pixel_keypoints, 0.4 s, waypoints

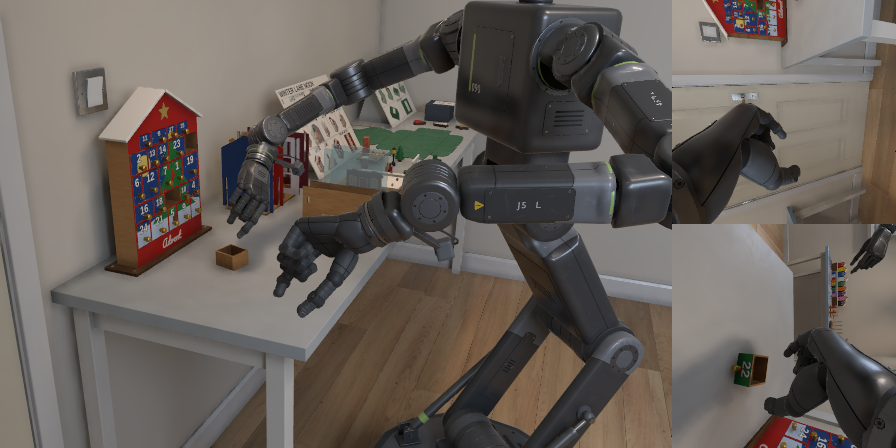R -212 3 1390, -56 82 9, 38 36 -85, 45, tips 15 6 125, 15 88 126, 6 44 74, -10 40 66, -22 39 60. L -55 95 841, -60 79 -13, 57 31 -76, 28, tips 15 -17 124, 15 -76 125, 6 -44 74, -10 -40 66, -22 -39 59. Base. Camera 587, 3 -93 -35

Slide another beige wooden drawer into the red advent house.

R428436534391501499412511512t500500500i500500500m500499500r500500499l501500499 L511497500467618498446595502t500501500i500500500m500500500r500500500l500500500 B500500500
